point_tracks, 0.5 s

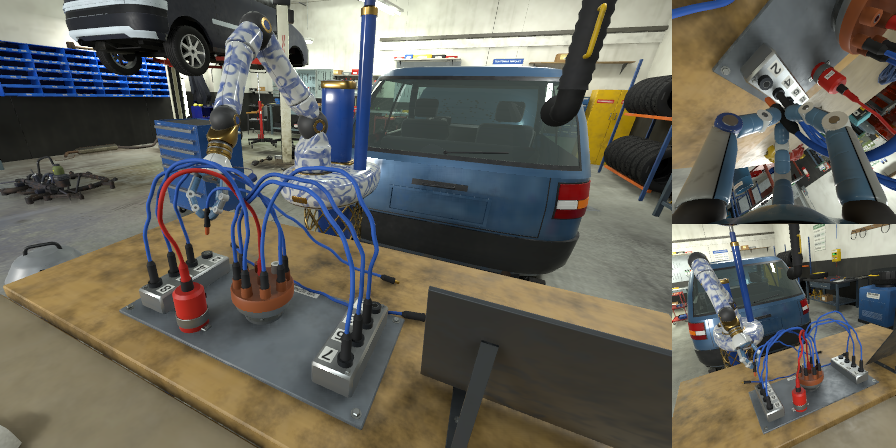R -310 -24 732, -9 97 -21, -4 -21 -98, 9, tips 0 -13 144, 13 3 144, -12 3 144. Base. Camera 432, 3 -92 -39
0: (215.6, 167.0, 0.757)
1: (209.8, 214.7, 0.746)
2: (204.4, 211.8, 0.718)
3: (0.000, -0.013, 0.144)
4: (0.013, 0.003, 0.144)
5: (-0.012, 0.003, 0.144)
base: (0.000, 0.000, 0.000)

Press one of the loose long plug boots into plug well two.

0: (213.0, 179.0, 0.756)
1: (206.6, 226.6, 0.740)
2: (202.7, 224.8, 0.720)
3: (0.000, -0.006, 0.141)
4: (-0.002, -0.001, 0.136)
5: (-0.002, -0.004, 0.138)
